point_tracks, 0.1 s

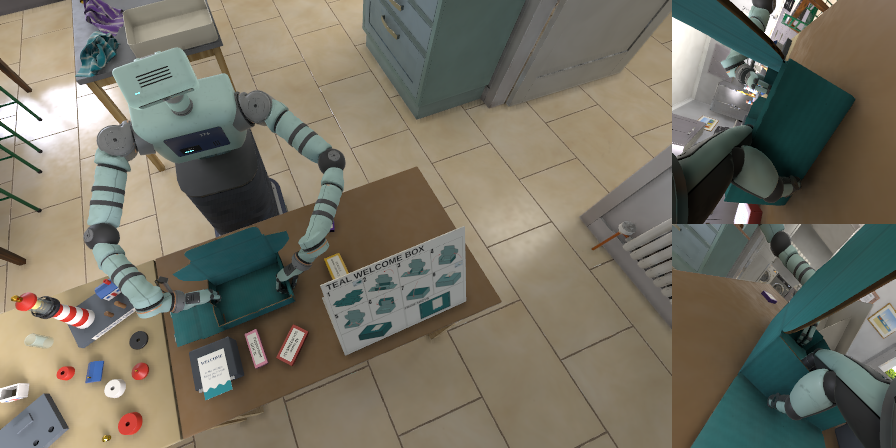R -393 246 1104, 23 37 90, 95 -28 -12, 0, tips 14 32 104, 18 43 104, 7 43 105. L -156 208 1114, 2 73 68, 91 -30 29, 10, tips 12 -26 104, 18 -48 104, 3 -50 104. Base. Camera 1878, -4 -45 -89
0: (191.6, 291.8, 0.996)
1: (211.1, 299.7, 1.106)
2: (216.7, 298.1, 1.103)
3: (0.014, 0.032, 0.104)
4: (0.018, 0.043, 0.104)
5: (0.007, 0.043, 0.105)
10: (282.9, 262.6, 1.032)
11: (291.8, 284.9, 1.119)
12: (283.1, 288.1, 1.110)
13: (0.012, -0.026, 0.104)
14: (0.018, -0.048, 0.104)
15: (0.003, -0.050, 0.104)
base: (0.000, 0.000, 0.000)

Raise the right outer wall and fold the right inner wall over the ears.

0: (199.2, 280.5, 1.013)
1: (217.8, 289.4, 1.122)
2: (223.4, 287.9, 1.120)
3: (0.017, 0.046, 0.099)
4: (0.017, 0.036, 0.101)
5: (0.004, 0.031, 0.098)
10: (289.9, 253.5, 1.048)
11: (296.0, 276.8, 1.133)
12: (290.2, 278.7, 1.127)
13: (0.014, -0.043, 0.098)
14: (0.018, -0.044, 0.102)
15: (0.003, -0.049, 0.103)
